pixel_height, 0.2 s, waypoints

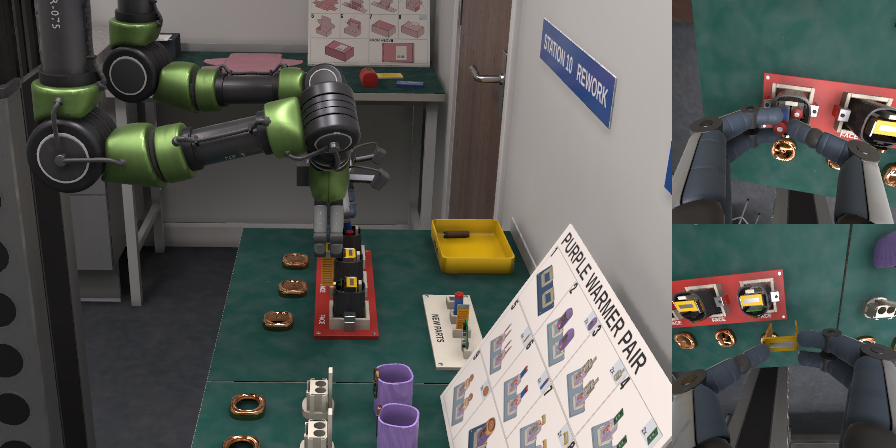R -4 551 1223, 0 100 3, 0 3 -100, 26, tips 0 -22 130, 12 21 131, -12 21 131. L 27 620 1499, 16 98 11, 3 10 -99, 3, tips 0 10 129, 12 -9 131, -12 -10 131. Base. Camera 706, 1 39 92, 100 -1 0

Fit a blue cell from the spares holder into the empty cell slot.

R327248155500500500485t500524484i500480489m500482490 L348221083499500515497t500496498i500502499m500503498 B500500500
